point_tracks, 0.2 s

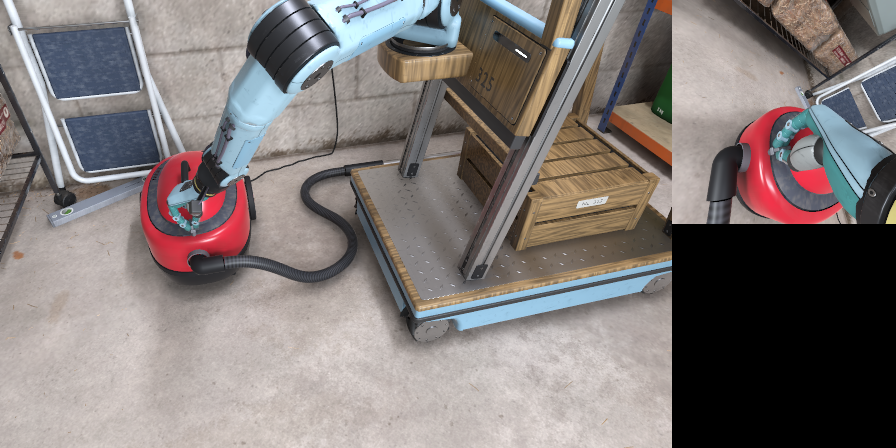R -347 0 1147, -4 66 75, -97 -21 14, 0, tips 10 39 124, 23 49 123, 10 60 126, -10 42 58, -21 41 53. Camera 989, 0 -76 -65
0: (179.3, 186.8, 1.057)
1: (193.4, 223.9, 1.145)
2: (185.6, 222.1, 1.148)
3: (0.010, 0.039, 0.124)
4: (0.023, 0.049, 0.123)
5: (0.010, 0.060, 0.126)
6: (-0.010, 0.042, 0.058)
7: (-0.021, 0.041, 0.053)

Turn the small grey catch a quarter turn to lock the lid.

0: (179.2, 187.7, 1.057)
1: (193.0, 225.4, 1.143)
2: (186.7, 222.0, 1.150)
3: (0.021, 0.076, 0.104)
4: (0.021, 0.042, 0.120)
5: (0.005, 0.037, 0.114)
6: (-0.011, 0.043, 0.058)
